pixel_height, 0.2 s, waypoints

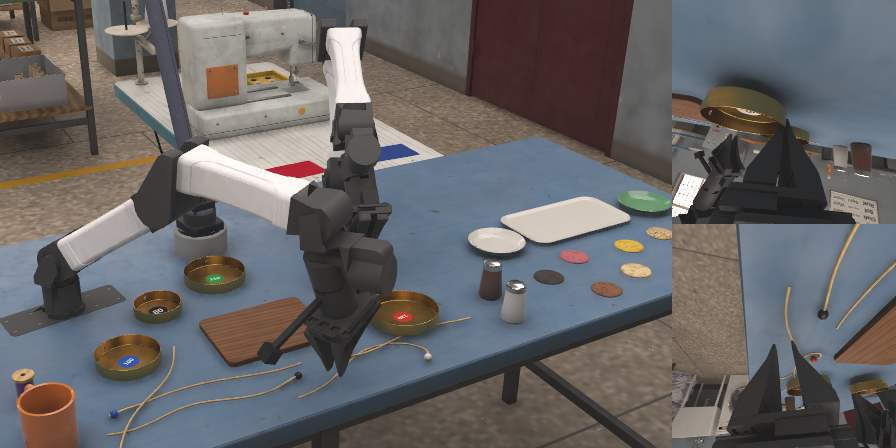R 7 750 1100, 22 94 27, -79 1 61, 20. L 59 752 1426, 14 76 -63, 96 5 27, 2. Camera 782, 1 43 90, 100 -1 0

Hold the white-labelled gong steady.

R334366032500500500500 L363260030499475500498
